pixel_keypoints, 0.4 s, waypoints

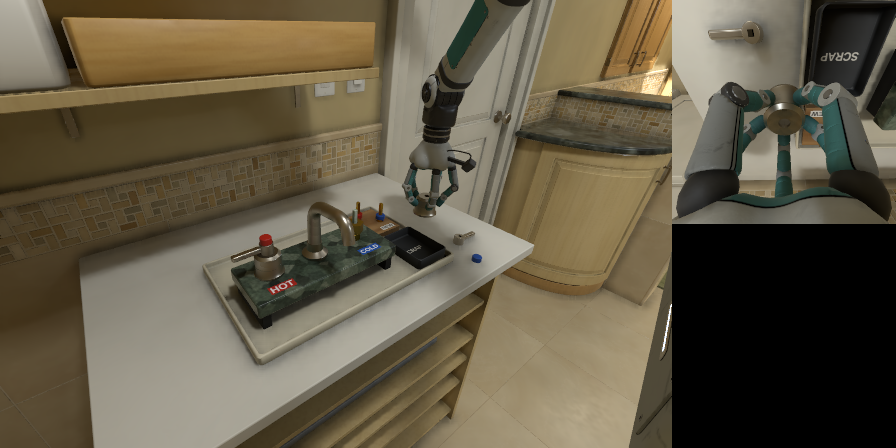R 225 -62 831, 0 86 50, -94 -17 28, 43, tips 0 -30 147, 30 -10 147, 18 24 147, -17 23 147, -28 -9 146. Base. Camera 469, 0 -86 -51

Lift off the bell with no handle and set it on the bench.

R602422560603487560585484554t500508497i489504496m493490495r507489495l510504496
